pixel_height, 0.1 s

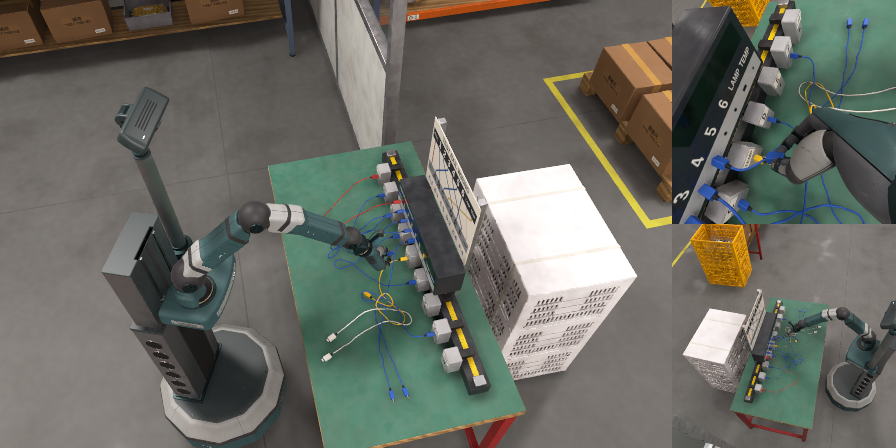R 156 1712 1156, 49 55 68, 22 67 -71, 0, tips 14 37 123, 16 59 125, 7 45 62. Base. Camera 1874, -2 80 60, 100 2 0

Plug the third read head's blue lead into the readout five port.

R397253159516520493499t505529486i506470485m500500500 B500500500
